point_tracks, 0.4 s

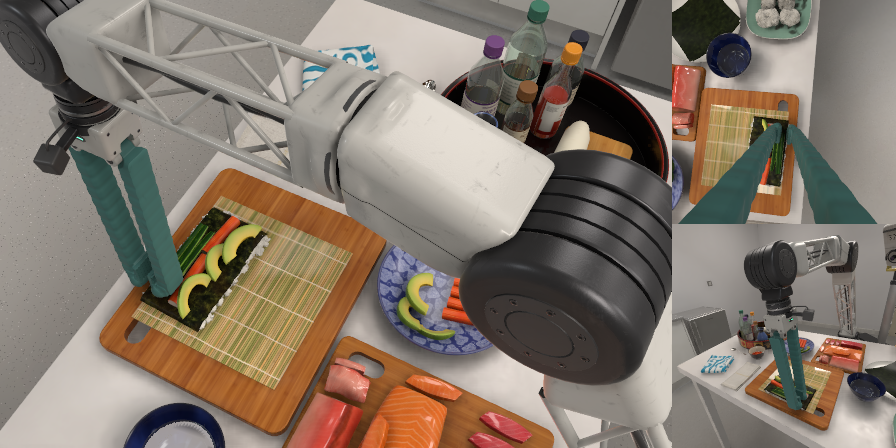R -262 68 959, 1 64 77, -88 -37 31, 14. Camera 904, 0 -54 -84
0: (132.0, 216.9, 0.867)
1: (161.5, 275.4, 0.954)
2: (142.9, 266.2, 0.965)

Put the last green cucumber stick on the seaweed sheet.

0: (131.1, 202.2, 0.858)
1: (163.3, 267.3, 0.939)
2: (139.1, 255.8, 0.954)
